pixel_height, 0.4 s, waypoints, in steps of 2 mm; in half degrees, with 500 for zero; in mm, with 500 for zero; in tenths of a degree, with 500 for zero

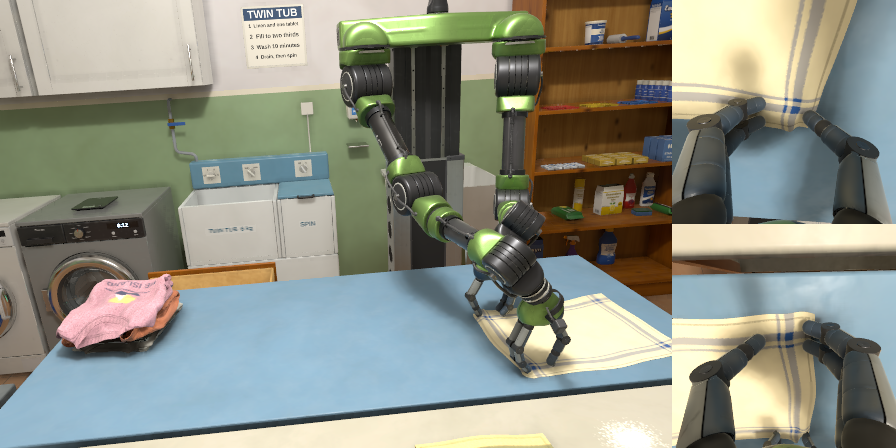R 376 586 840, 0 100 -5, -99 -1 -16, 40, tips 0 -29 145, 12 28 147, -12 28 146. L 347 586 1061, 0 100 1, -99 0 -16, 41, tips 0 30 145, 12 -28 146, -12 -28 146. Base. Camera 1458, -2 31 95, 100 6 0

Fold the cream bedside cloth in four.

R536363432499500499501t500500500i500500500m500500500 L489311432500500500501t500501500i500500500m500500500 B500500500
